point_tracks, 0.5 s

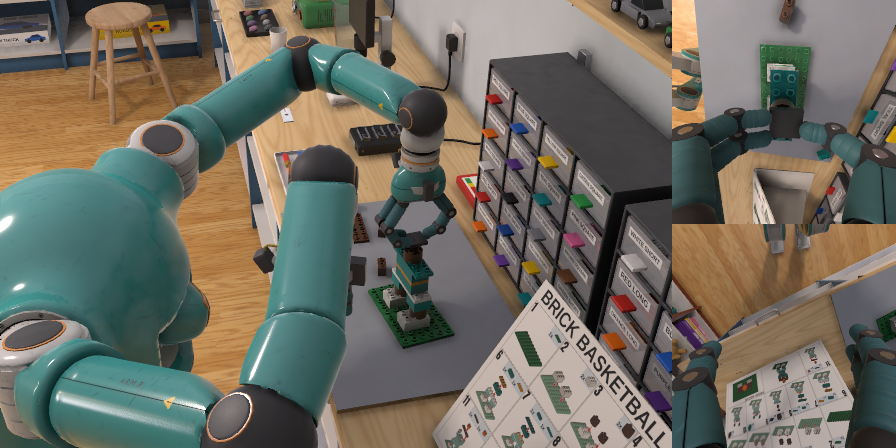R -11 145 985, 1 82 57, 18 -57 81, 126, tips 0 -75 146, 12 74 147, -12 74 147. L 131 27 1350, 0 82 57, 94 -19 28, 25, tips 0 23 130, 12 -19 130, -12 -19 131. Base. Camera 955, -1 -82 -57
0: (324.3, 264.4, 0.916)
1: (313.9, 386.7, 0.926)
2: (336.6, 303.8, 1.044)
3: (0.000, -0.075, 0.146)
4: (0.012, 0.074, 0.147)
5: (-0.012, 0.074, 0.147)
10: (417.8, 177.1, 1.282)
11: (426.2, 236.3, 1.356)
12: (401.5, 241.8, 1.344)
13: (0.000, 0.023, 0.130)
14: (0.012, -0.019, 0.130)
15: (-0.012, -0.019, 0.131)
base: (0.000, 0.000, 0.000)

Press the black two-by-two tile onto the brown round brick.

0: (324.2, 264.6, 0.916)
1: (313.7, 386.9, 0.926)
2: (336.5, 304.0, 1.044)
10: (414.3, 179.7, 1.284)
11: (420.7, 240.3, 1.353)
12: (404.1, 244.2, 1.345)
13: (0.000, 0.006, 0.120)
14: (0.012, -0.007, 0.125)
15: (-0.012, -0.006, 0.124)
